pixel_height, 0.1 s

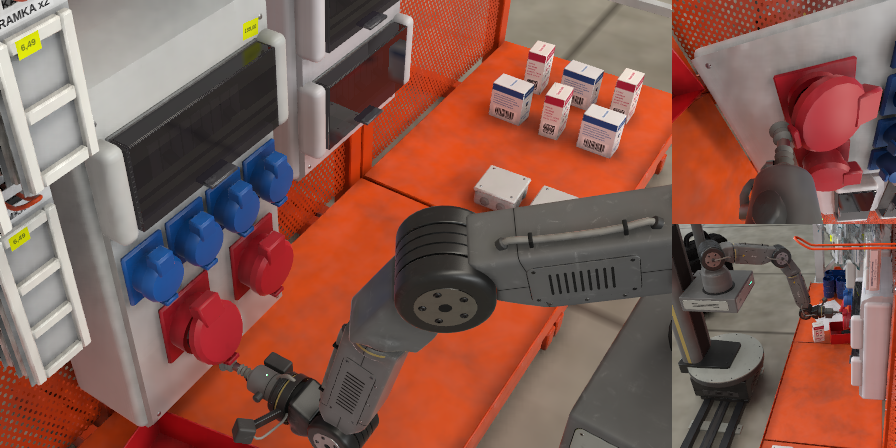R -152 937 757, -83 0 55, 0 -100 0, 40. Base. Camera 1164, 0 67 74, 100 0 0

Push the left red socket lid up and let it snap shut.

R236358248500500500500 B500500500
